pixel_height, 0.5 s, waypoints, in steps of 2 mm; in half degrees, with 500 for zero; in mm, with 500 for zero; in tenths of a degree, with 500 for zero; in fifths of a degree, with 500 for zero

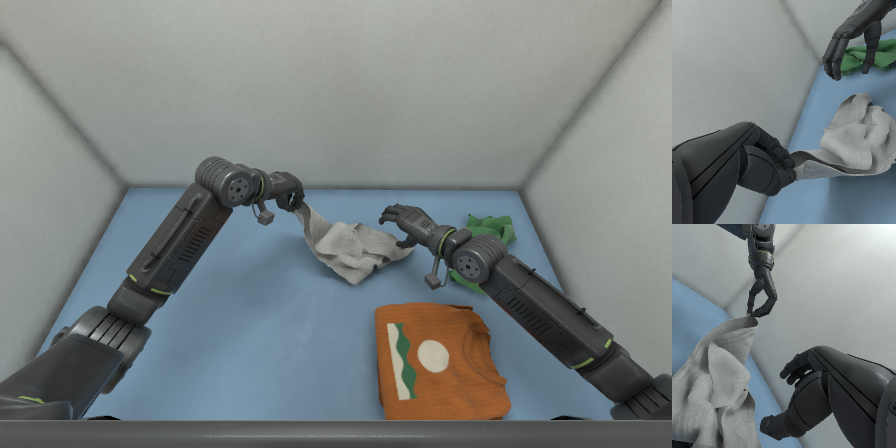R 125 554 371, -33 86 38, -57 -51 65, 50, tips 13 8 105, 17 70 105, 3 71 105, -11 71 103, -23 72 92. L -96 521 417, 8 99 9, -66 12 -74, 0, tips 13 -35 103, 18 -47 105, 4 -47 104, -11 -42 102, -23 -44 92. Base. Head 0 54. Camera 1499, 0 82 58, 100 0 0

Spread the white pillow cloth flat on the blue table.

R392234480506495506501t500499500i500500500m500500500r500500500l499500500 L272187522518490487500t501490496i499507497m500503499r500500500l500500500 B500500500
